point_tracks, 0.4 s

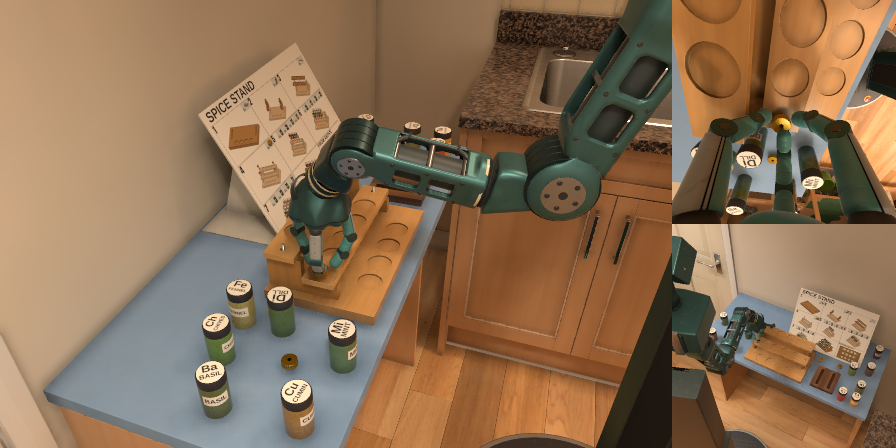R -22 62 940, 2 81 58, 77 36 -53, 22, tips 0 -26 156, 17 10 155, -10 6 149. Base. Camera 680, -3 -82 -57
0: (319.1, 199.5, 0.871)
1: (312.4, 255.8, 0.951)
2: (331.6, 265.8, 0.929)
3: (0.000, -0.026, 0.156)
4: (0.017, 0.010, 0.155)
5: (-0.010, 0.006, 0.149)
base: (0.000, 0.000, 0.000)

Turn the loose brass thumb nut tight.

0: (316.2, 202.6, 0.875)
1: (320.6, 255.3, 0.962)
2: (319.0, 272.7, 0.925)
3: (0.000, -0.029, 0.157)
4: (0.016, 0.010, 0.154)
5: (-0.011, 0.007, 0.150)
